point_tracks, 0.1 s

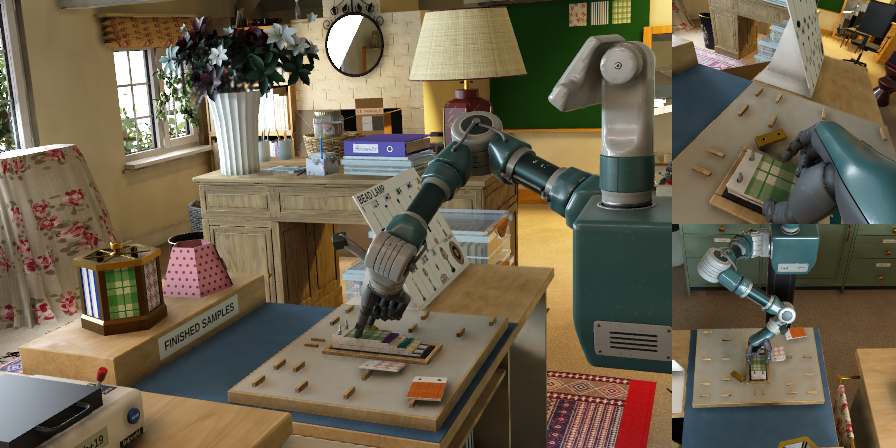R 57 194 1572, -34 87 37, 40 -23 89, 33, tips 15 14 124, 15 80 125, 6 44 74, -10 40 66, -21 39 60. Camera 597, -6 -98 -21
0: (387.3, 271.4, 1.527)
1: (359.7, 328.9, 1.549)
2: (369.8, 319.6, 1.595)
3: (0.015, 0.014, 0.124)
4: (0.015, 0.080, 0.125)
5: (0.006, 0.044, 0.074)
6: (-0.010, 0.040, 0.066)
7: (-0.021, 0.039, 0.060)

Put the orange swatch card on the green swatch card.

0: (389.2, 265.7, 1.508)
1: (362.7, 322.5, 1.538)
2: (372.7, 315.2, 1.575)
3: (0.015, 0.019, 0.124)
4: (0.015, 0.075, 0.125)
5: (0.006, 0.044, 0.073)
6: (-0.010, 0.040, 0.065)
7: (-0.021, 0.039, 0.059)
